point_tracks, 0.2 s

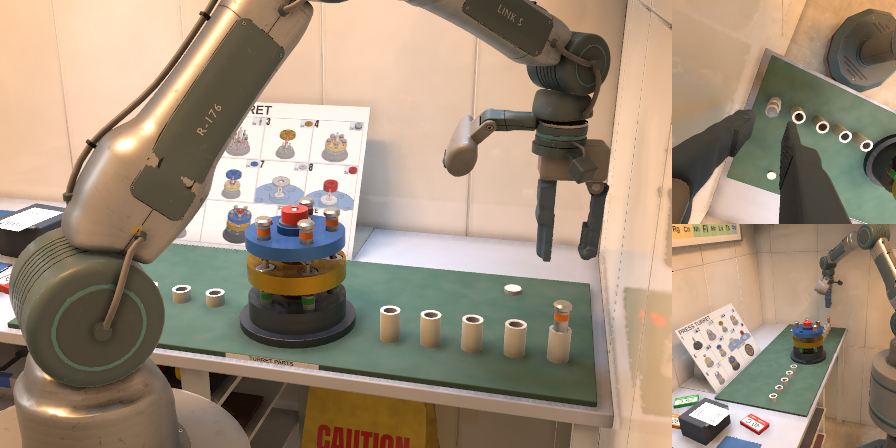R 287 34 1035, 1 94 33, -99 -5 15, 37. Base. Camera 556, -1 -94 -34
0: (557.5, 161.6, 0.995)
1: (571.4, 249.6, 1.031)
2: (527.7, 247.5, 1.039)
base: (0.000, 0.000, 0.000)

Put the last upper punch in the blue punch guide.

0: (559.2, 185.8, 1.005)
1: (573.9, 272.1, 1.040)
2: (530.4, 269.6, 1.050)
